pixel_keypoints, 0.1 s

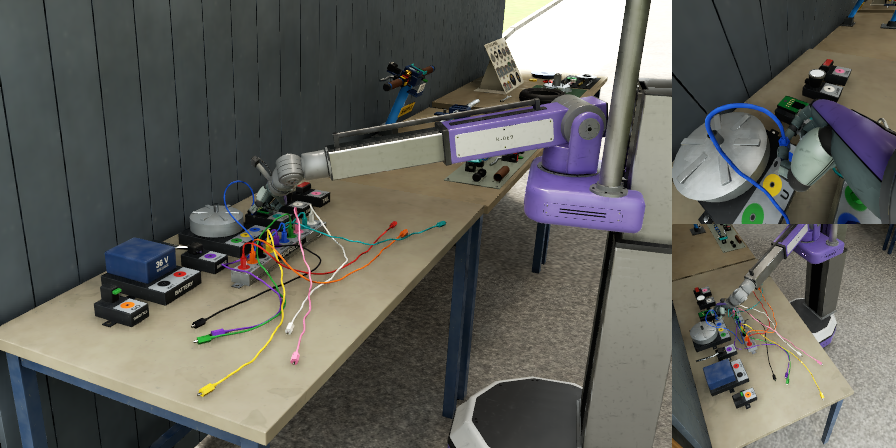R -235 -35 2040, -64 70 31, 21 -23 95, 0, tips 17 36 105, 19 59 104, 7 33 70, -8 29 64, -17 31 57. Base. Camera 805, 1 -93 -37

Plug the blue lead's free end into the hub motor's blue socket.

R442445504415492504417490504t501514489i502488494m500500500r500500499l500500499 B500500500
